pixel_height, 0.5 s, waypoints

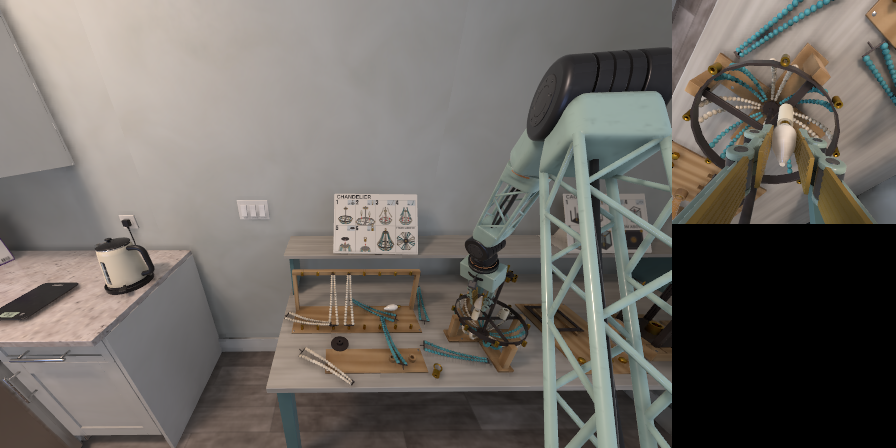R 589 679 699, 32 93 20, -52 0 85, 31. Base. Camera 881, 0 42 91, 100 0 0

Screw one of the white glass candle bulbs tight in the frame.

R477300201501593500497 B500500500
